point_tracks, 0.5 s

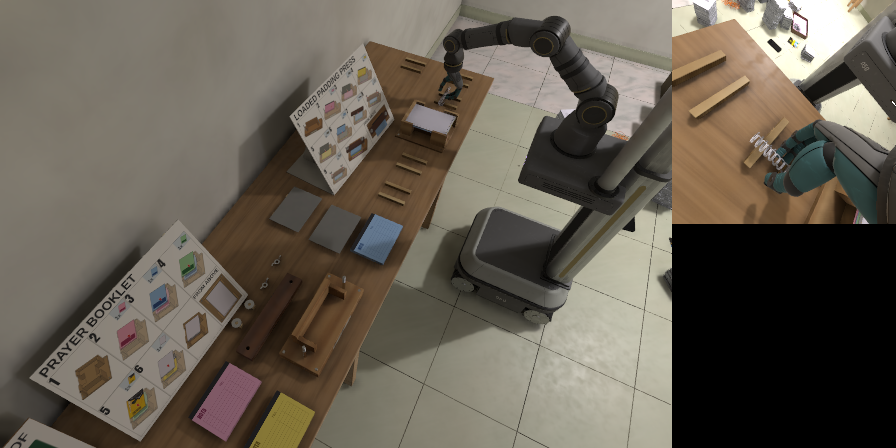R 413 -502 1630, -41 31 86, 77 62 14, 23, tips 13 22 105, 17 57 105, 4 58 105. Base. Camera 1097, 0 -57 -82
0: (464.8, 71.8, 1.527)
1: (439.5, 87.4, 1.626)
2: (447.8, 94.9, 1.633)
3: (0.013, 0.022, 0.105)
4: (0.017, 0.057, 0.105)
5: (0.004, 0.058, 0.105)
base: (0.000, 0.000, 0.000)

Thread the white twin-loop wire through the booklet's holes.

0: (468.4, 76.5, 1.532)
1: (441.8, 90.1, 1.630)
2: (449.6, 97.9, 1.638)
